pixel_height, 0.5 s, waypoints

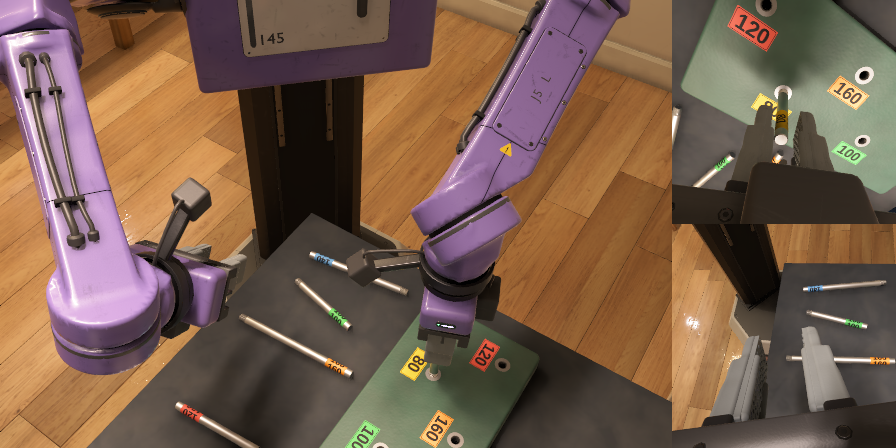R -125 601 463, 25 65 71, 94 1 -34, 30. L 107 691 425, -1 100 1, -21 0 -98, 20. Camera 778, -1 76 65, 100 1 0

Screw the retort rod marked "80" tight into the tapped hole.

R217264177 L439342088500488500480
